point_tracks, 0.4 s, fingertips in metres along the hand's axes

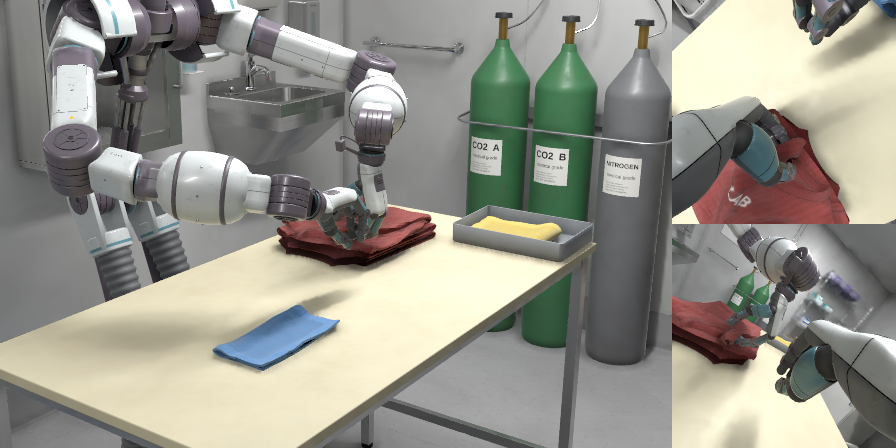R 31 28 2086, 33 72 61, 58 -66 48, 6, tips 21 44 153, 29 72 154, 6 71 155. L 24 2 2292, -54 59 60, -59 -77 22, 33, tips 21 -29 153, 30 -83 155, 6 -83 155. Base. Camera 764, 0 -96 -29
0: (331.0, 195.2, 2.014)
1: (345.8, 240.1, 2.080)
2: (352.8, 232.0, 2.092)
3 thumb: (0.021, 0.044, 0.153)
4 index: (0.029, 0.072, 0.154)
5 middle: (0.006, 0.071, 0.155)
10: (373.3, 193.3, 2.220)
11: (338.4, 215.3, 2.298)
12: (351.5, 232.4, 2.286)
13 thumb: (0.021, -0.029, 0.153)
14 index: (0.030, -0.083, 0.155)
15 middle: (0.006, -0.083, 0.155)
base: (0.000, 0.000, 0.000)

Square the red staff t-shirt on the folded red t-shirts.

0: (330.9, 195.2, 2.014)
1: (345.8, 240.1, 2.080)
2: (352.7, 232.0, 2.092)
3 thumb: (0.021, 0.045, 0.153)
4 index: (0.029, 0.071, 0.154)
10: (374.4, 195.0, 2.220)
11: (341.3, 219.3, 2.296)
12: (350.9, 231.7, 2.288)
13 thumb: (0.022, -0.037, 0.153)
14 index: (0.030, -0.075, 0.155)
15 middle: (0.006, -0.075, 0.155)
